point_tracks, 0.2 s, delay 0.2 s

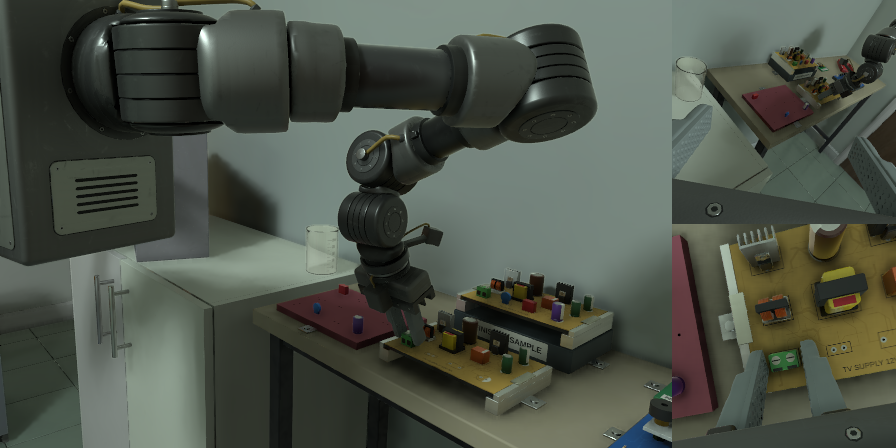R 112 166 858, 30 83 47, 65 18 -74, 28. L -429 -193 1118, 94 34 -11, -12 3 -99, 110. Base. Camera 387, 3 -98 -21
0: (388.1, 269.2, 0.802)
1: (396.5, 326.0, 0.876)
2: (419.8, 336.0, 0.841)
10: (68.8, 108.1, 1.131)
11: (104.5, 122.0, 1.054)
12: (137.0, 131.3, 1.183)
base: (0.000, 0.000, 0.000)

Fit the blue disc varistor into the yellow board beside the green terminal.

0: (367.0, 232.2, 0.827)
1: (376.8, 290.5, 0.901)
2: (398.6, 298.7, 0.865)
10: (68.6, 108.0, 1.131)
11: (104.3, 121.9, 1.054)
12: (136.9, 131.2, 1.183)
